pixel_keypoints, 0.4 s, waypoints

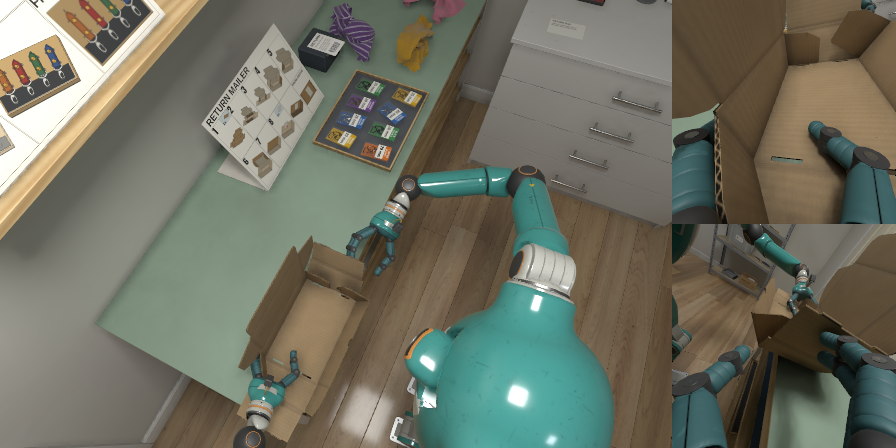R 79 103 1161, -51 86 -8, -80 -50 -33, 75, tips 0 -47 146, 12 46 147, -12 45 147. L -148 335 1136, 20 -67 72, 95 32 4, 60, tips 0 36 145, 12 -43 147, -12 -40 147. Base. Camera 2032, -5 -43 -90

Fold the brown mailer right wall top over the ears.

R550498500541567499515544502t500500500i500498500m500500500 L429753507459696508427681507t500508501i500500500m500498500 B500500500
